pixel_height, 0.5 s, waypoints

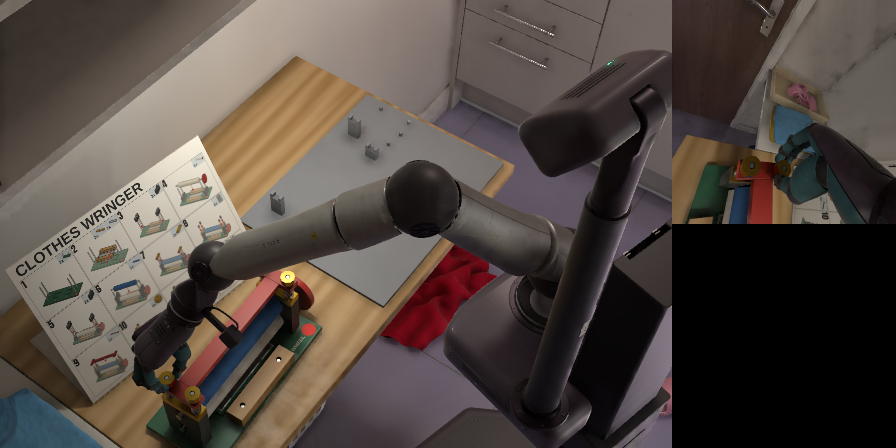R -268 1361 770, 0 100 0, -84 0 -54, 15, tips 11 32 124, 23 59 125, 6 63 126, -10 43 56, -22 42 51. Base. Camera 1534, 0 78 63, 100 0 0

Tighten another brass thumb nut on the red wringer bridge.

R167378173500501500485t513538481i497482493m498478489r500500500l501499500 B500500501
